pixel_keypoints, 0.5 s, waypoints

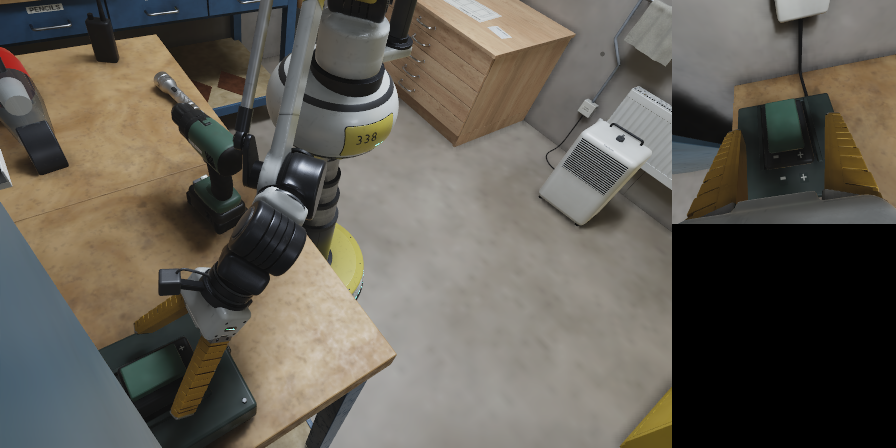R -247 204 602, -63 72 30, -56 -69 46, 111. Camera 722, 15 -63 -76

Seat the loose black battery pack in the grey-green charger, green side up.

R403558429374718428333594439
